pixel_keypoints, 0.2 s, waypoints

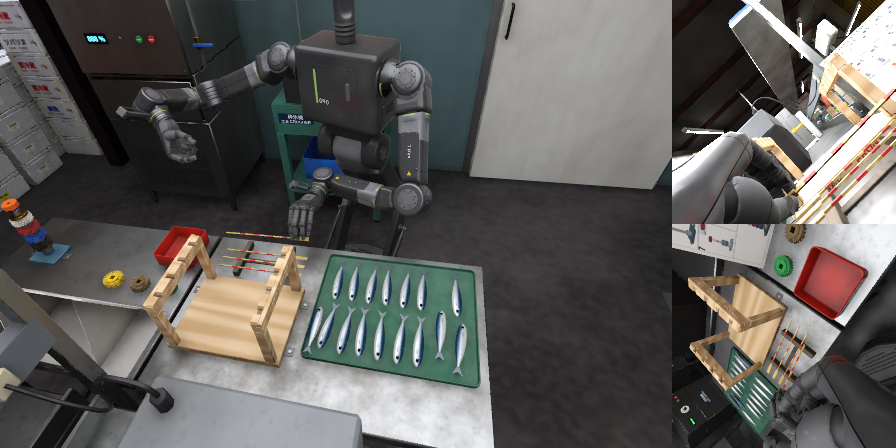R -407 -210 1095, 87 25 -43, -8 92 37, 16, tips 15 25 124, 15 68 126, 6 44 75, -10 40 66, -21 39 59. L -120 35 1151, -15 98 -9, 38 14 92, 0, tips 16 -42 124, 20 -56 126, 4 -53 124, -13 -49 121, -27 -51 110. Base. Camera 876, -7 -73 -68

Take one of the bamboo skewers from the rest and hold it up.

R328378500356381501357396499t500500500i500500500m500500500r500500500l499500500 L465457500t502476489i500517493m500504498r501503499l500500500 B500500500
